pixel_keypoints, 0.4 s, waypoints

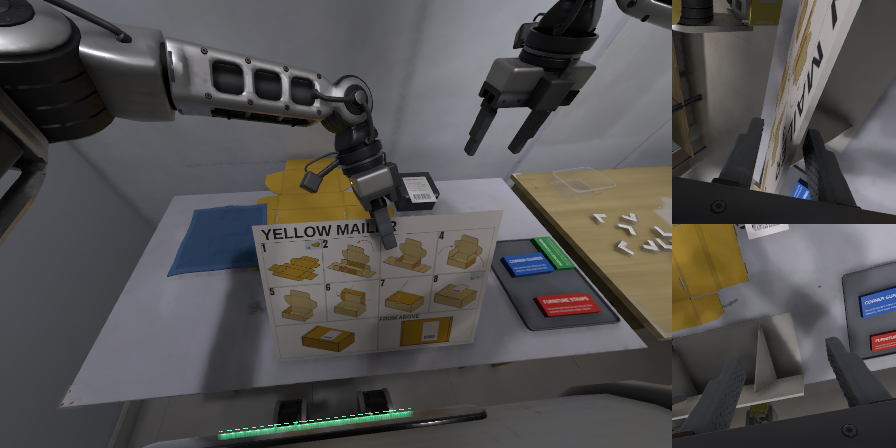R 272 -134 384, 0 64 77, 100 -6 5, 70. L 84 20 381, 35 87 35, -7 -35 93, 35. Base. Head -5 50. Camera 543, 0 -64 -77

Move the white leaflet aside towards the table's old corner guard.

R706258500 L527418490545510486553528498 B500500500 E500499
